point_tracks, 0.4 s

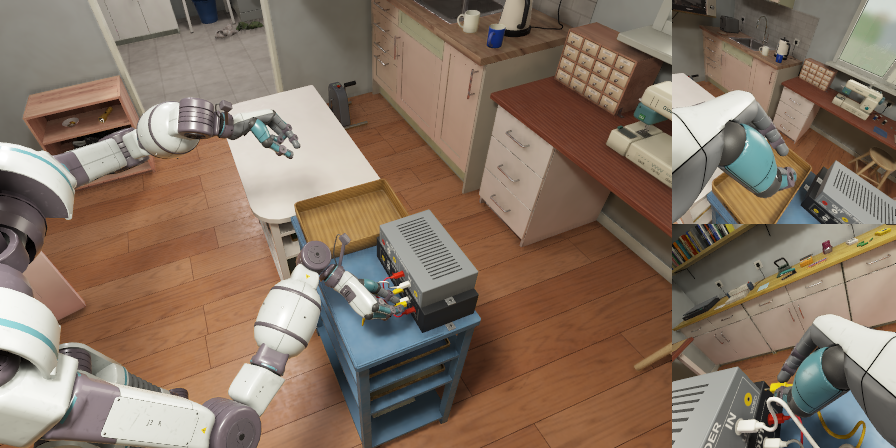R 160 213 1157, 84 24 49, 20 71 -67, 0, tips 20 45 152, 25 72 155, 9 56 79. L -122 -204 1162, 74 61 28, -33 69 -65, 9, tips 21 -38 153, 23 -79 155, 9 -55 93. Base. Camera 1113, -7 -70 -71
0: (358.4, 296.1, 1.098)
1: (393.7, 299.9, 1.164)
2: (395.9, 306.1, 1.150)
3: (0.020, 0.045, 0.152)
4: (0.025, 0.072, 0.155)
5: (0.009, 0.056, 0.079)
10: (254.2, 116.3, 1.128)
11: (287.5, 149.9, 1.153)
12: (291.7, 143.8, 1.171)
13: (0.021, -0.038, 0.153)
14: (0.023, -0.079, 0.155)
15: (0.009, -0.055, 0.093)
base: (0.000, 0.000, 0.000)

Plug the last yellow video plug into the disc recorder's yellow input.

0: (362.4, 293.3, 1.097)
1: (395.6, 293.9, 1.171)
2: (398.6, 299.8, 1.158)
3: (0.023, 0.055, 0.150)
4: (0.026, 0.062, 0.152)
5: (0.009, 0.056, 0.078)
10: (254.2, 116.5, 1.128)
11: (287.5, 150.2, 1.152)
12: (291.8, 144.0, 1.171)
